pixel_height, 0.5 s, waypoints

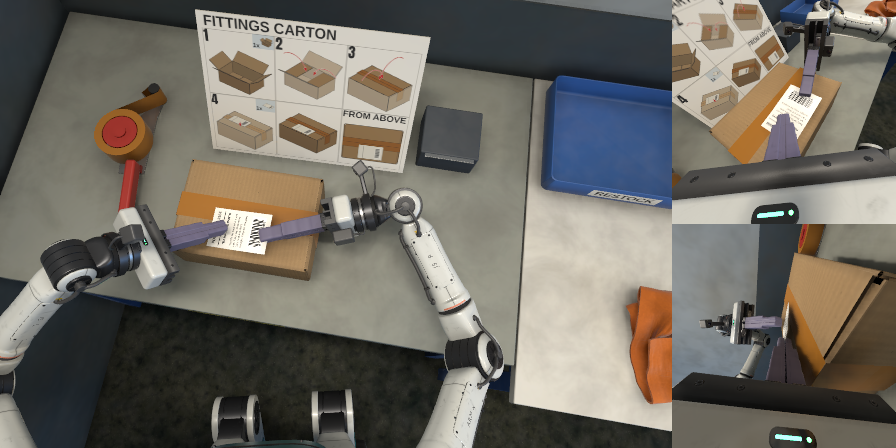R -130 875 228, -97 16 -17, 15 99 3, 0. L -218 863 238, 66 64 39, 51 1 -86, 0. Base. Camera 995, 0 96 27, 100 0 0

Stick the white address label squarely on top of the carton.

R265234121500499500499 L219230118500498500500 B500500500
